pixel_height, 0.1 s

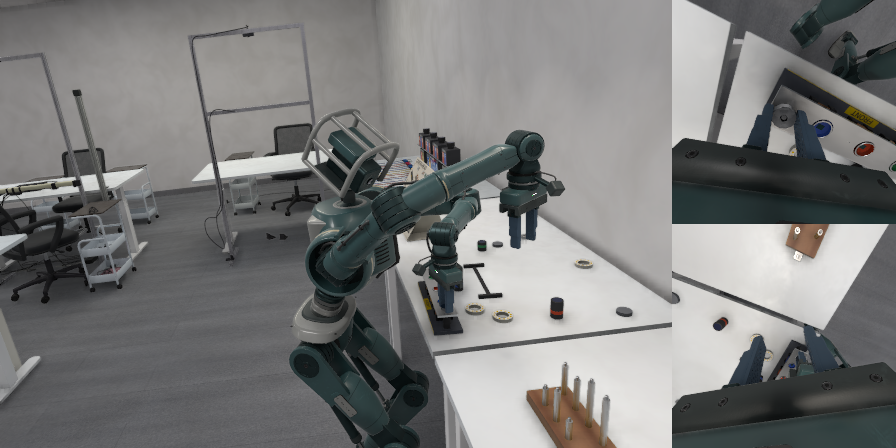R 374 418 1006, 1 100 1, -79 1 -62, 49. L 232 664 1179, 0 100 0, -24 0 97, 27. Base. Camera 747, -3 32 95, 99 11 0

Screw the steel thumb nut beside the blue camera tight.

R522238328 L445305082500554501494
